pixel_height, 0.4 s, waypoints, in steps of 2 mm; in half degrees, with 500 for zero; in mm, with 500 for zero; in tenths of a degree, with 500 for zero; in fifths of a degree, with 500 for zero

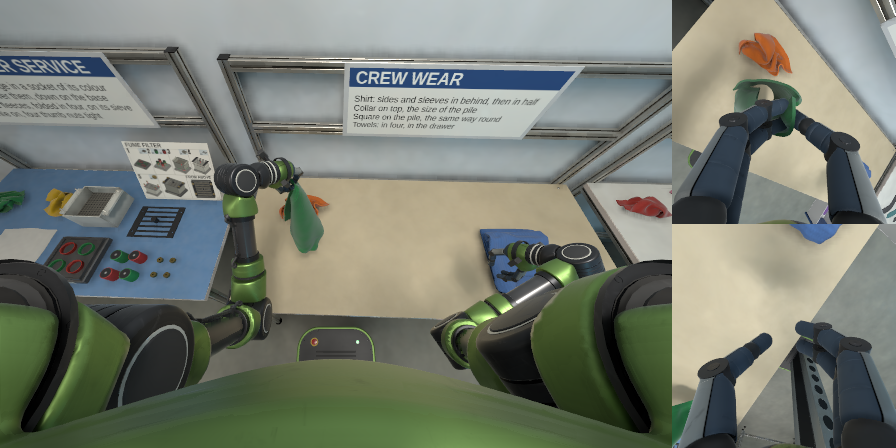R 552 741 247, 0 100 0, 53 0 -85, 26, tips 0 -22 146, 12 21 147, -12 21 146. L -144 562 471, 9 88 46, 81 -33 48, 0, tips 0 10 144, 12 -3 146, -12 -2 145. Base. Head 0 60. Camera 1828, 0 87 49, 100 0 0

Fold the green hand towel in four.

R497267544500500500499t500500500i500500500m500500500 L290182633t500469479i500524485m500524485 B500500500
